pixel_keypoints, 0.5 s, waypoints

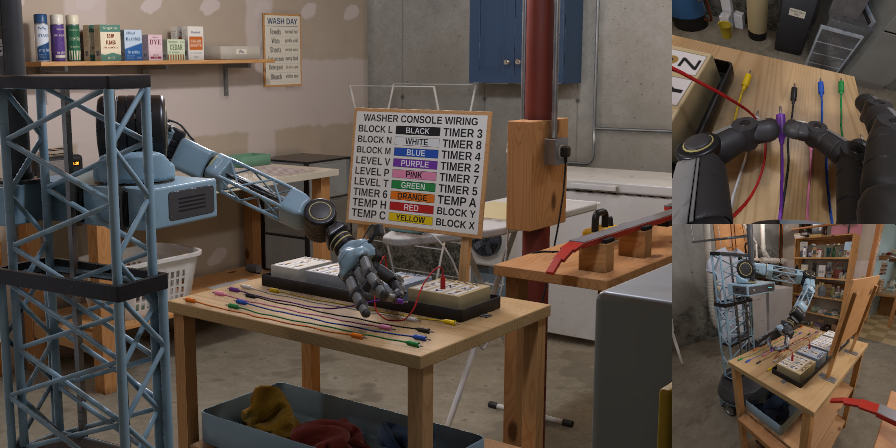R 136 169 2309, 63 64 -45, -58 0 -82, 3, tips 0 -17 159, 30 91 178, 0 9 163, -30 100 175. Base. Camera 607, -1 -99 -16

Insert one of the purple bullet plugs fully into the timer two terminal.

R524541503557594502554594505t500513492i500503499m500478484r500499500 B500500500
